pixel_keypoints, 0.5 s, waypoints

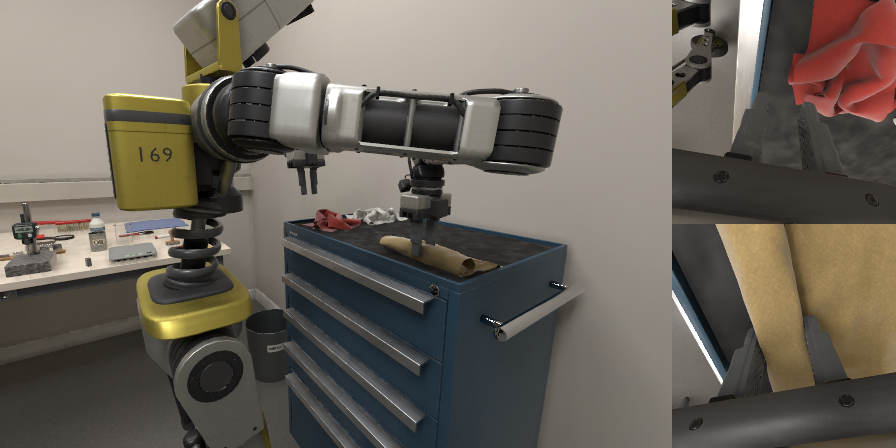R 191 55 698, 0 98 20, 82 -11 56, 33. L -84 -104 996, 10 99 5, 82 -11 56, 26. Base. Camera 614, 0 -98 -20

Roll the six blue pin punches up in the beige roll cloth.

R589454498578537502591533495 L469391500 B500500500
